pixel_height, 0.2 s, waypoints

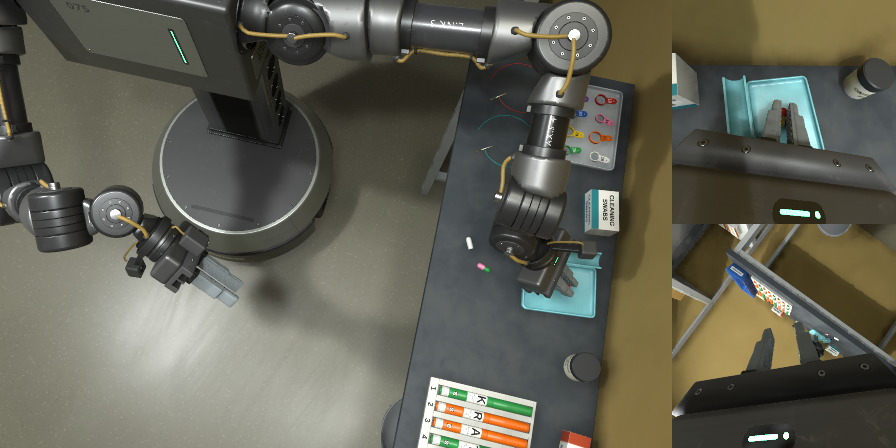R -165 935 141, 74 45 -50, 2 72 69, 30. L 412 1060 167, 62 71 -33, -48 1 -88, 9. Camera 1085, 0 97 26, 100 0 0

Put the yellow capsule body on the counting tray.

R230290150500500500500 L566286021500500500498
